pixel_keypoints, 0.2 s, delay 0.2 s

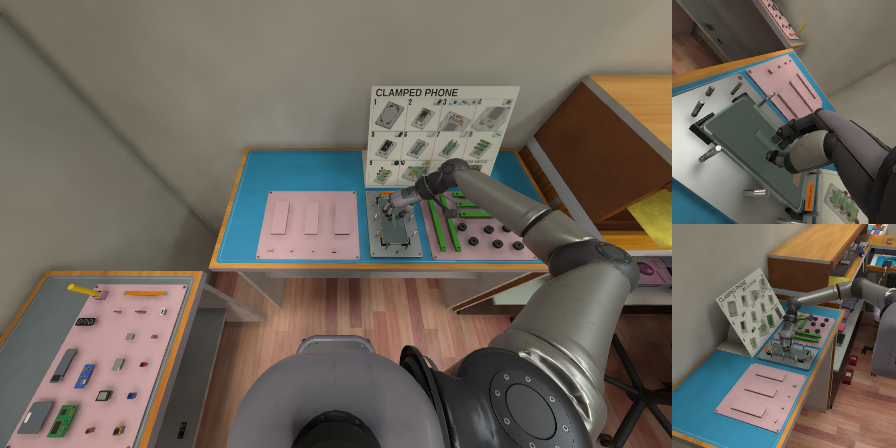R 175 -22 675, -6 53 85, -100 -4 -5, 9, tips 13 28 105, 20 50 106, 6 50 105, -8 36 47. Base. Head 0 59. Camera 603, 0 -51 -86

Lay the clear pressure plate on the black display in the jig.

R568449503559488502553487504t502515495i498491497m499494497r500500500 B500500500
